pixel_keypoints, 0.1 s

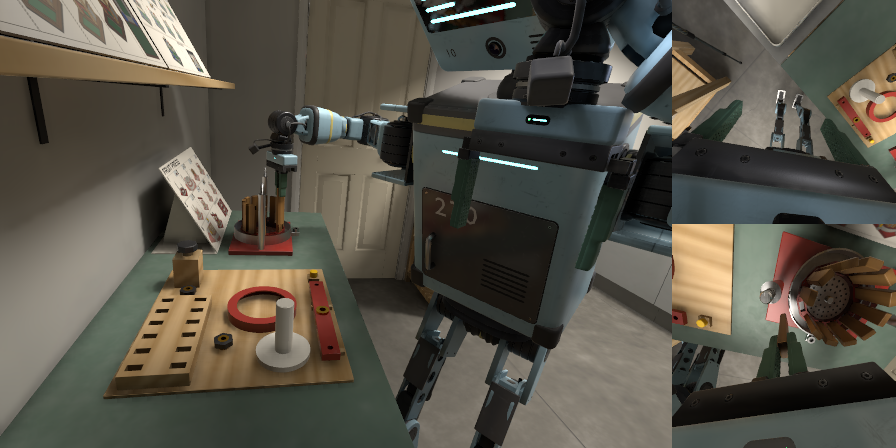R -173 -100 1107, -8 94 32, -59 -30 74, 11. L 177 9 347, -8 94 34, -69 -30 66, 110. Base. Camera 494, 8 -94 -34

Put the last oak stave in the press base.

R439395529439452533436449525 L712319500617483499754546499 B500500500
